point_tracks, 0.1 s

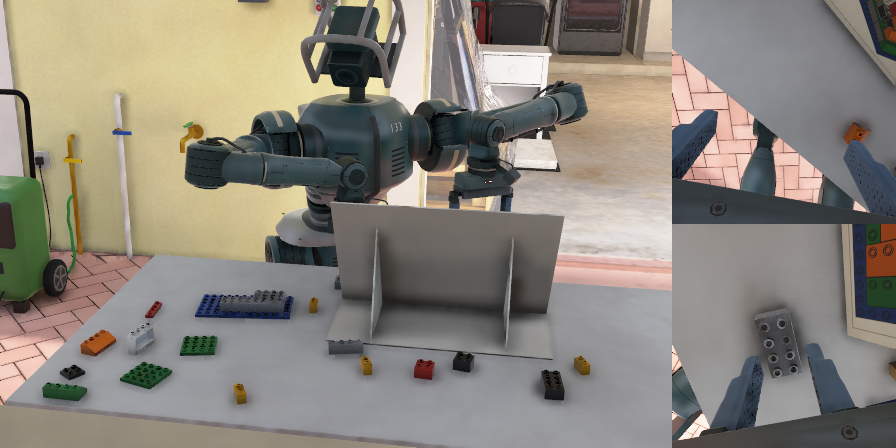R 28 91 1822, -1 95 33, -12 32 -94, 39. L 306 6 1802, -1 94 33, -93 11 -34, 110. Base. Camera 737, 1 -94 -33
0: (348.8, 212.4, 1.783)
1: (349.4, 260.1, 1.849)
2: (346.5, 270.1, 1.794)
10: (481.8, 171.6, 1.762)
11: (451.0, 229.0, 1.780)
12: (504.2, 222.3, 1.824)
base: (0.000, 0.000, 0.000)

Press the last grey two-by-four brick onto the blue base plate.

0: (350.2, 213.6, 1.786)
1: (351.0, 261.2, 1.852)
2: (348.0, 271.2, 1.797)
10: (481.8, 171.9, 1.762)
11: (450.9, 229.2, 1.780)
12: (504.1, 222.6, 1.824)
